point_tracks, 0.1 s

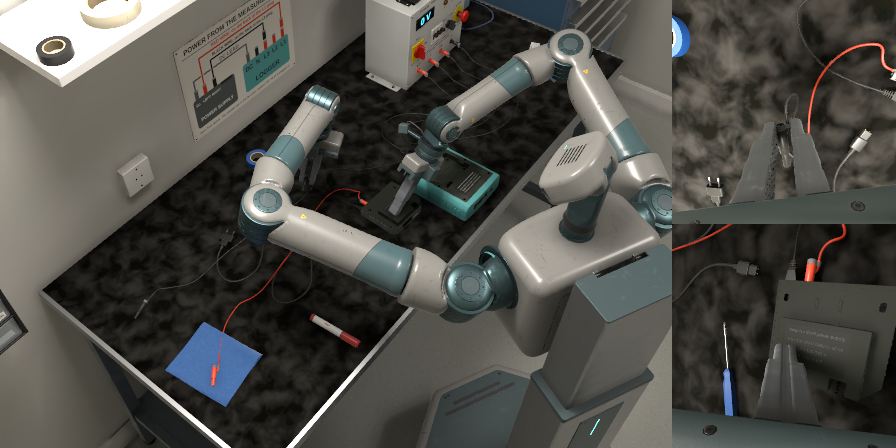R 152 -38 1890, -41 77 49, 58 -19 79, 0. L -73 -120 1897, -15 60 78, 96 27 -1, 15. Base. Camera 1501, -3 -63 -77
0: (416.4, 170.2, 1.831)
1: (392.4, 208.7, 1.882)
2: (396.5, 207.3, 1.898)
10: (312.7, 144.2, 1.803)
11: (313.2, 178.1, 1.897)
12: (300.0, 174.5, 1.897)
base: (0.000, 0.000, 0.000)

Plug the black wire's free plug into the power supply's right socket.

0: (415.4, 173.4, 1.839)
1: (391.7, 211.4, 1.891)
2: (395.8, 210.0, 1.906)
10: (330.1, 131.2, 1.858)
11: (325.5, 164.1, 1.951)
12: (317.9, 162.7, 1.949)
